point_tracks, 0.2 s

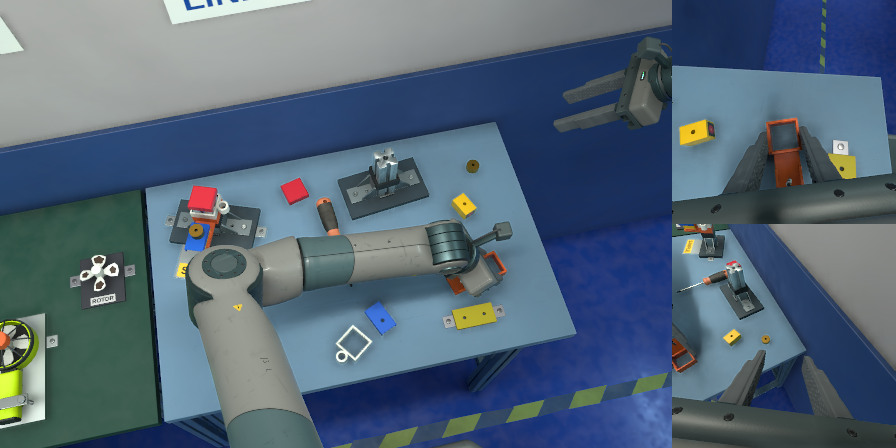R 415 -203 1112, -57 11 81, 39 -84 39, 56. L 287 81 1177, 48 17 86, 43 81 -40, 46. Base. Camera 1123, -3 -43 -90
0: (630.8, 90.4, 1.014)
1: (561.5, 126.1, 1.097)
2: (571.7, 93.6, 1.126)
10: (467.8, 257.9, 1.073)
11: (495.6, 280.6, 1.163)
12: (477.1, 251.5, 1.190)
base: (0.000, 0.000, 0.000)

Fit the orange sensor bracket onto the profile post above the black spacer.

0: (630.8, 90.4, 1.014)
1: (561.5, 126.1, 1.097)
2: (571.7, 93.5, 1.126)
10: (469.3, 256.5, 1.064)
11: (496.4, 277.2, 1.156)
12: (478.0, 250.5, 1.180)
